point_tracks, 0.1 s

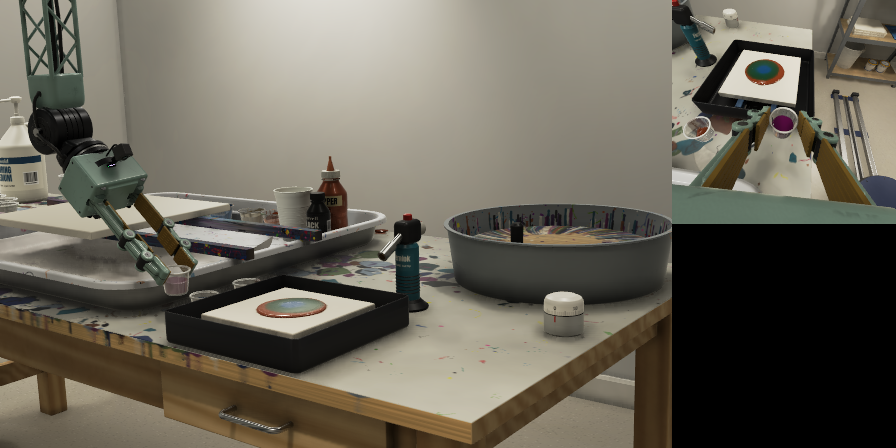R -280 68 1581, 64 71 -30, -60 21 -78, 51. Base. Camera 1236, -4 -98 -18
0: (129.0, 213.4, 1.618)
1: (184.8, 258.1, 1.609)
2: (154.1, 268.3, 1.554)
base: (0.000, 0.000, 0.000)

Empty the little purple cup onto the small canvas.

0: (156.0, 195.7, 1.606)
1: (209.3, 243.8, 1.595)
2: (177.5, 254.9, 1.548)
